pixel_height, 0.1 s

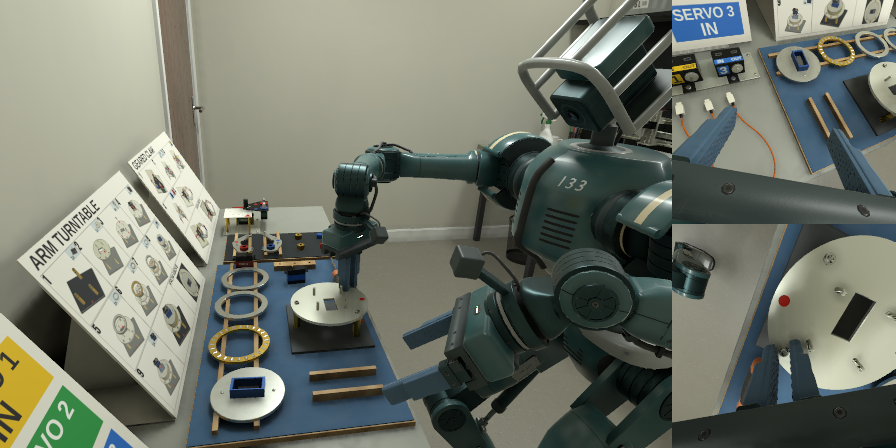R 37 416 757, 0 100 0, -69 0 -73, 13. L 91 325 405, -72 64 26, 35 1 94, 91. Base. Camera 495, 1 36 93, 100 -3 0

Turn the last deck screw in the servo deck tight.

R347281079500443500500 L405362170 B500500500
